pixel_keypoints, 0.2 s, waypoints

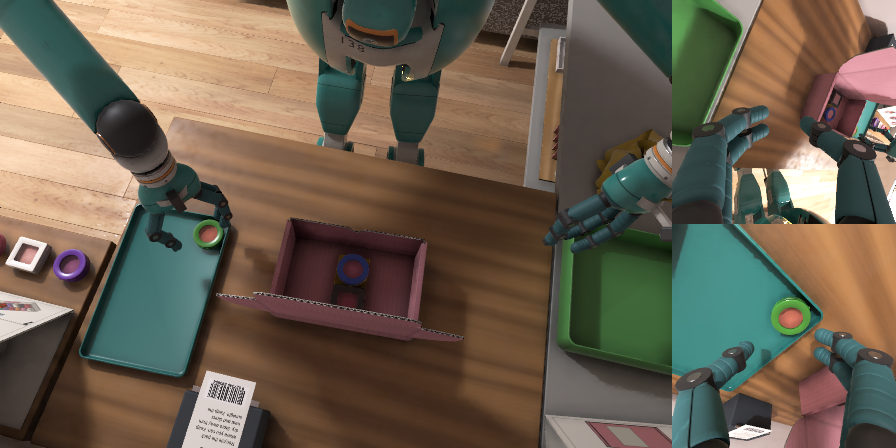R -231 10 817, 15 56 81, 83 -52 21, 67, tips 0 -43 145, 12 41 147, -12 42 147. L 325 19 689, -46 56 69, -85 -5 -53, 34, tips 0 26 146, 12 -25 146, -12 -24 147. Base. Camera 817, -1 -39 -92

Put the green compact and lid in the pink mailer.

R335447522341534519387491519t500500500i500501500m500500500 L802442501714519499738521503t500500500i500501500m500500500 B500500500
